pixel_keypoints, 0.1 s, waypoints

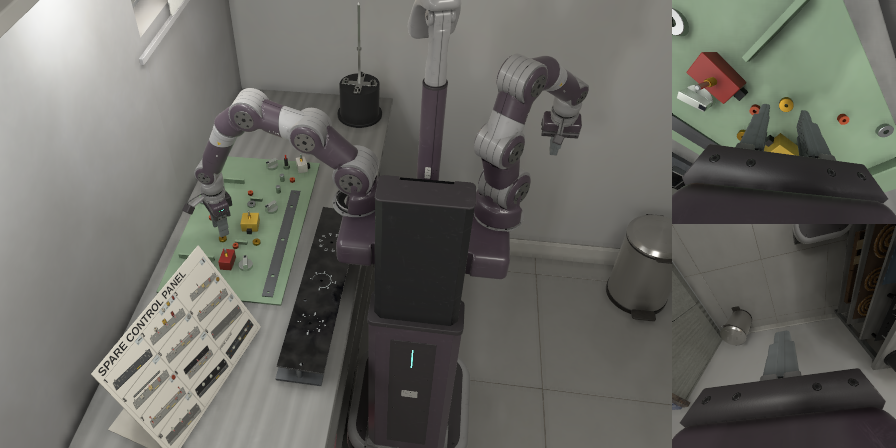R 604 -208 1879, 7 57 82, -99 -9 14, 0. L -352 10 2061, 3 72 69, -52 -58 63, 40. Base. Camera 2309, -3 -72 -69

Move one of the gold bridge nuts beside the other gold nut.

R724342500719387500711386500 L379470512 B500500500
